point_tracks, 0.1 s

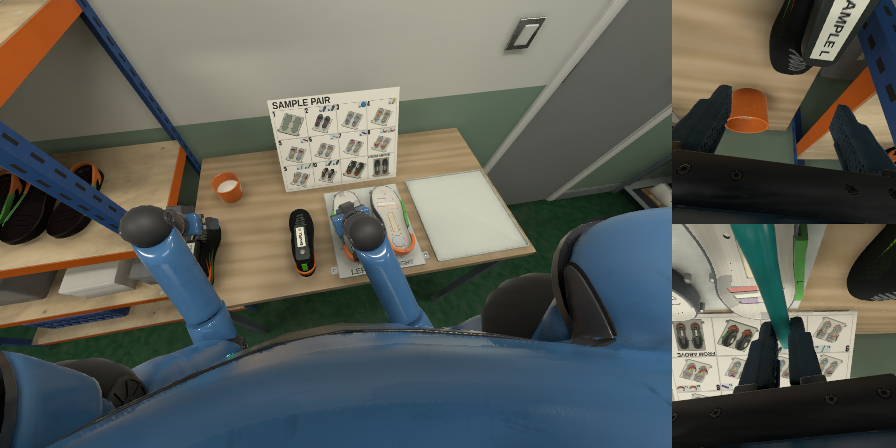R 21 -33 708, -19 -24 95, -93 35 -10, 15. L -382 6 640, -21 1 98, -97 11 -21, 94. Base. Head -10 60. Camera 702, 0 -50 -87
0: (352.5, 221.3, 0.594)
1: (347.5, 210.0, 0.710)
2: (336.7, 214.0, 0.706)
10: (173.5, 225.1, 0.523)
11: (170.3, 227.5, 0.629)
12: (216.5, 222.8, 0.652)
base: (0.000, 0.000, 0.000)
head: (-0.177, 1.049)

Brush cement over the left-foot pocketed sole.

0: (352.3, 223.4, 0.591)
1: (339.6, 213.7, 0.704)
2: (333.8, 217.2, 0.701)
10: (173.5, 225.2, 0.523)
11: (170.2, 227.5, 0.628)
12: (216.4, 222.8, 0.652)
head: (-0.179, 1.048)
